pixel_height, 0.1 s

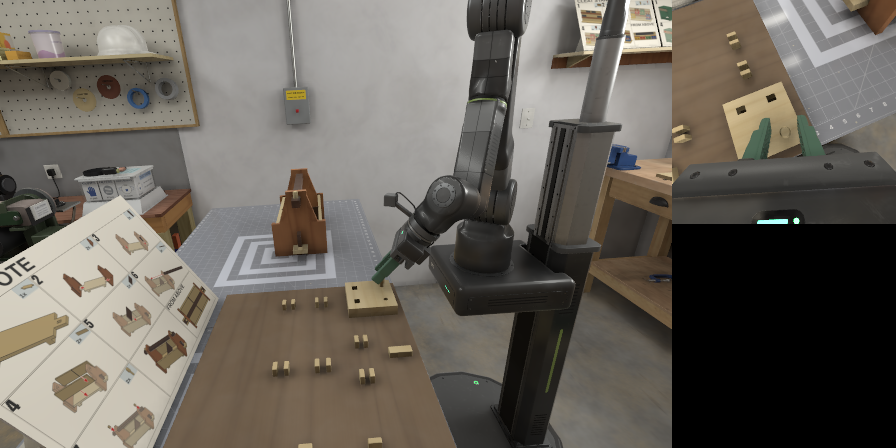R 77 388 657, -59 79 16, 26 0 97, 33. Base. Camera 453, -2 38 93, 100 5 0

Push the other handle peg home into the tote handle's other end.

R379274060500500500500
